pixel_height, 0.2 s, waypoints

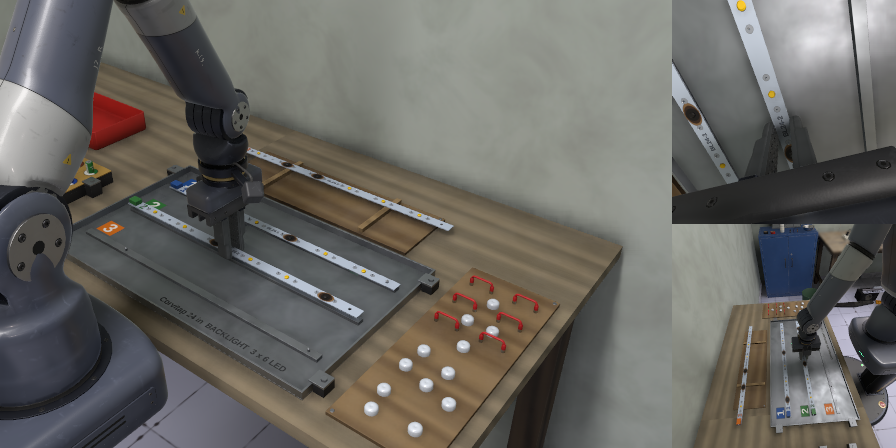R -156 620 886, 0 100 1, -61 1 -79, 16. Base. Camera 640, 0 55 84, 100 -1 0

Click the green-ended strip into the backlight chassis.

R231250012501500500484 B500500500
